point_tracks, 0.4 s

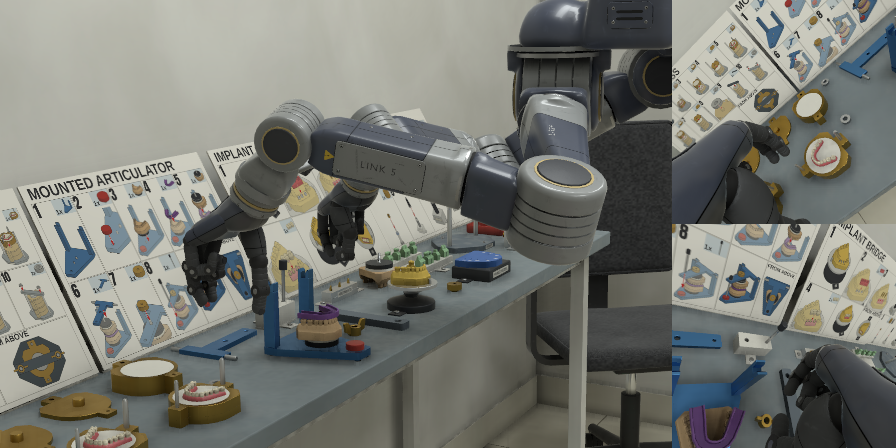R 1 57 1728, 1 98 19, -40 -17 90, 10, tips 17 29 107, 17 65 108, 6 44 74, -10 40 66, -22 39 59. L -127 90 1362, 3 98 20, 80 10 -59, 69, tips 15 -5 124, 24 -89 125, 6 -89 125, -10 -40 66, -21 -39 59. Base. Camera 521, -2 -98 -19
0: (335.0, 183.2, 1.705)
1: (339.8, 262.0, 1.715)
2: (331.9, 258.0, 1.742)
3: (0.017, 0.029, 0.107)
4: (0.017, 0.065, 0.108)
5: (0.006, 0.044, 0.074)
6: (-0.010, 0.040, 0.066)
7: (-0.022, 0.039, 0.059)
10: (226.4, 199.9, 1.338)
11: (258.5, 302.2, 1.335)
12: (204.1, 292.1, 1.388)
13: (0.015, -0.005, 0.124)
14: (0.024, -0.089, 0.125)
15: (0.006, -0.089, 0.125)
16: (-0.010, -0.040, 0.066)
17: (-0.021, -0.039, 0.059)
base: (0.000, 0.000, 0.000)

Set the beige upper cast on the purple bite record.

0: (335.3, 180.0, 1.710)
1: (341.0, 258.6, 1.720)
2: (333.1, 254.8, 1.747)
6: (-0.010, 0.040, 0.065)
7: (-0.021, 0.039, 0.058)
10: (226.1, 200.2, 1.337)
11: (258.2, 302.5, 1.334)
12: (203.8, 292.4, 1.387)
13: (0.015, -0.004, 0.124)
14: (0.024, -0.090, 0.125)
16: (-0.010, -0.040, 0.065)
